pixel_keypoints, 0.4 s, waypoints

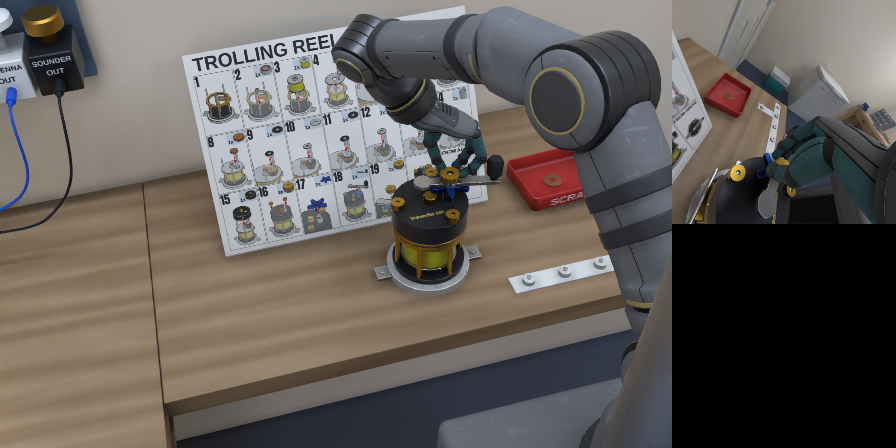R 153 -76 1007, 6 69 72, 99 5 -13, 10, tips 15 27 104, 19 45 104, 6 55 105. Base. Camera 1658, -6 -71 -70

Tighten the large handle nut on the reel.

R618304499599415499627416498t501497500i500506501m500503500 B500500500
